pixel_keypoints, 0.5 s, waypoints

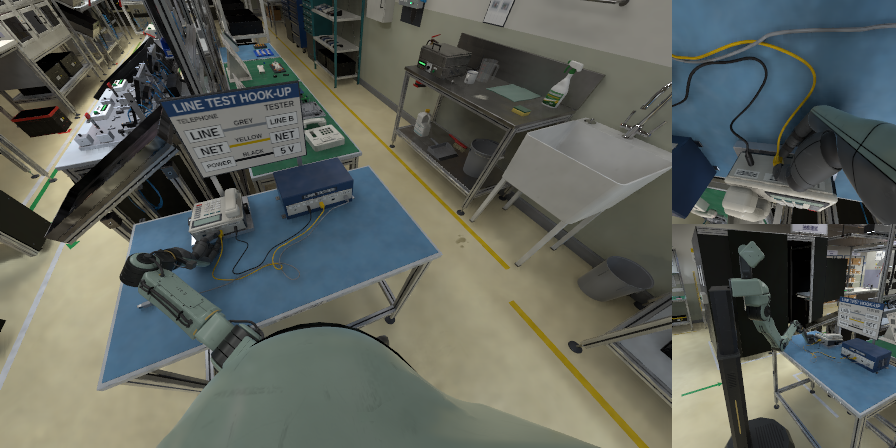R -434 46 821, 28 -69 66, -10 66 74, 2, tips 19 43 148, 22 73 150, 8 54 75, -13 51 68. Base. Head -12 50. Camera 716, 0 -64 -77

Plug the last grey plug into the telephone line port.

R359557500380513495382521505t500491500i498505500m500497509r500498509 B500500500
